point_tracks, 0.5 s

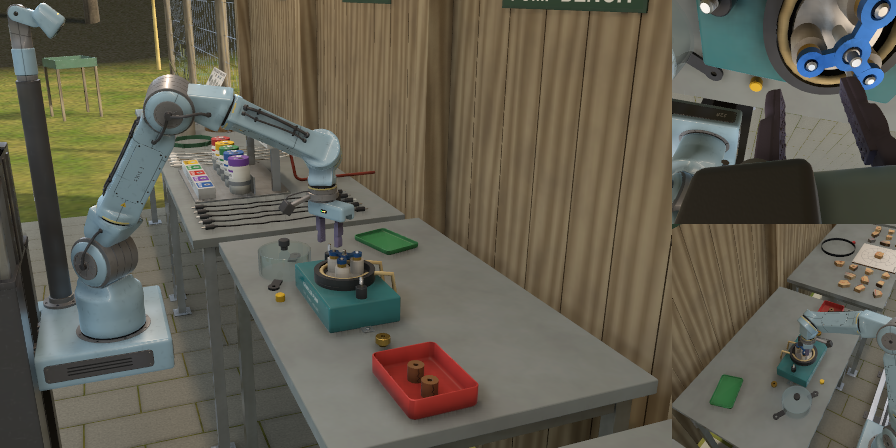R -28 29 1542, 1 95 32, 72 21 -66, 40. Base. Camera 671, -1 -95 -32
0: (321.3, 183.8, 1.503)
1: (312.9, 232.8, 1.561)
2: (332.0, 238.8, 1.522)
base: (0.000, 0.000, 0.000)

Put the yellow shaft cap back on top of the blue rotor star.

0: (284.9, 208.6, 1.526)
1: (282.9, 255.8, 1.585)
2: (290.9, 262.9, 1.543)
